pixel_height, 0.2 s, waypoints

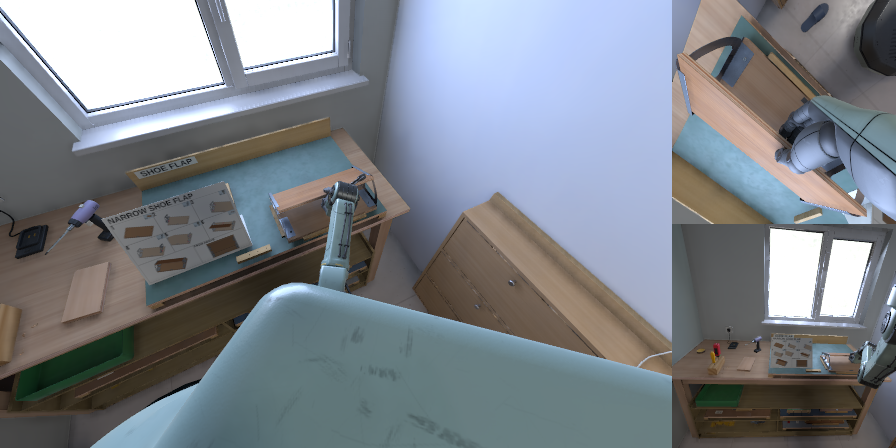R -37 746 684, -46 29 84, 21 95 -21, 6, tips 20 50 147, 30 77 148, 9 74 148, -13 52 67. Base. Head -75 55. Camera 934, 0 82 58, 100 0 0

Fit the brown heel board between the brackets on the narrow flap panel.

R325191185501500500494t502528487i499490497m498484493r500500500 B500500500 E500500
